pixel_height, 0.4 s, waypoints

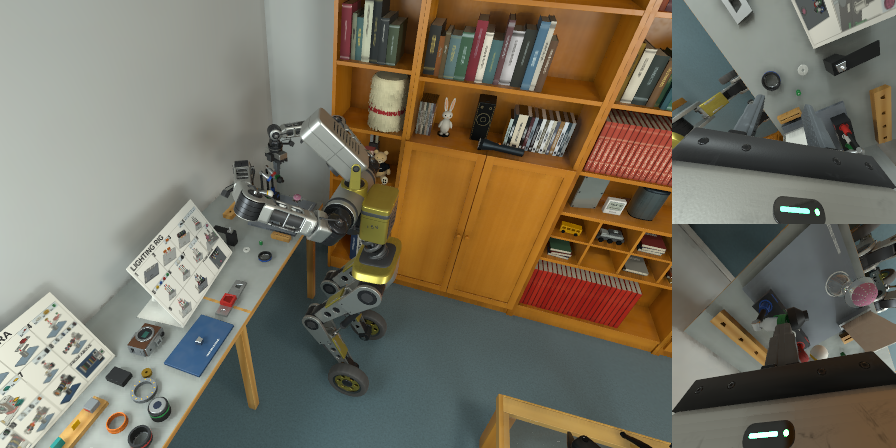R -254 1021 1685, 0 100 0, 73 0 -68, 0. L -325 984 1297, 0 100 0, -50 0 87, 53. Base. Camera 1227, 2 62 78, 100 -3 0

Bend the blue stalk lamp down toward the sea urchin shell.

R279176185500500500501 B500500500
